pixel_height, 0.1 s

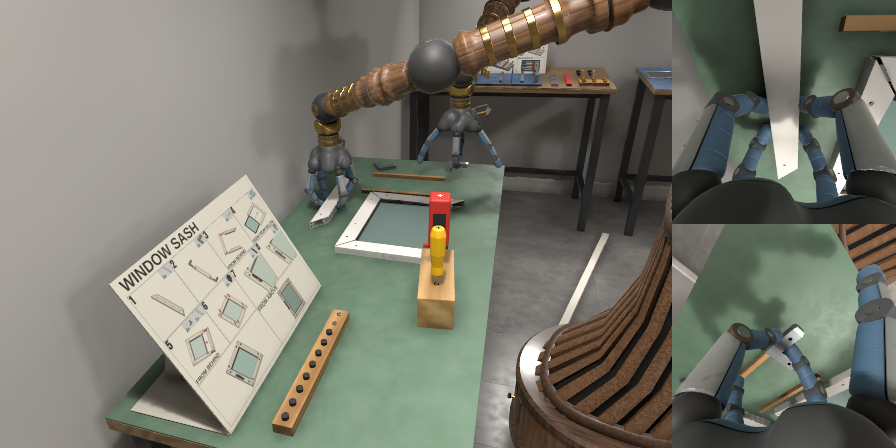R 355 592 1527, 0 100 -1, -33 0 -94, 13, tips 0 -17 177, 124 0 174, -1 16 178, -120 0 175. L -49 635 1377, -1 100 0, 90 0 44, 48, tips 0 35 177, 35 -4 177, 3 -33 177, -36 4 177. Base. Camera 653, -3 46 89, 100 6 0

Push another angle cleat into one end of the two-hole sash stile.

R456154060500500500487t500513493i499500500m500481489r503500501 L331200018500500500485t500487494i483512492m494516493r516491493 B500500500
